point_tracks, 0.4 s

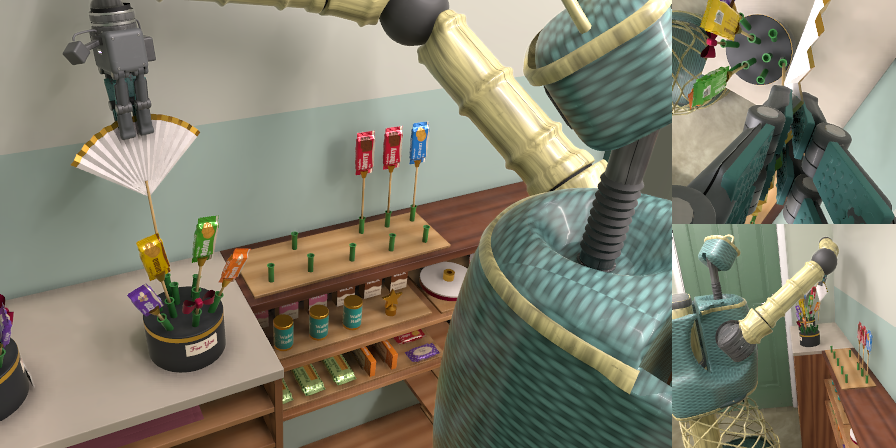R -316 -155 994, 5 90 43, -61 -32 73, 3. Camera 815, 4 -84 -54
0: (117.4, 45.9, 0.942)
1: (135.8, 125.6, 0.986)
2: (130.3, 122.6, 1.003)

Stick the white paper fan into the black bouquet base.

0: (119.4, 52.5, 0.946)
1: (137.3, 131.4, 0.991)
2: (132.5, 128.7, 1.005)
